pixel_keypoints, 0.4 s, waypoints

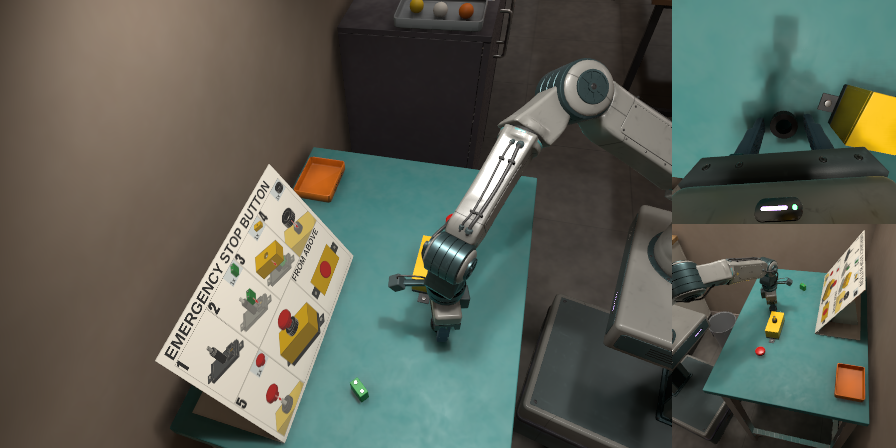R 208 196 957, 9 63 77, 0 -78 63, 56. Base. Camera 893, -11 -63 -77

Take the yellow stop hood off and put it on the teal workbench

R612548411604629420605577422 B500500500
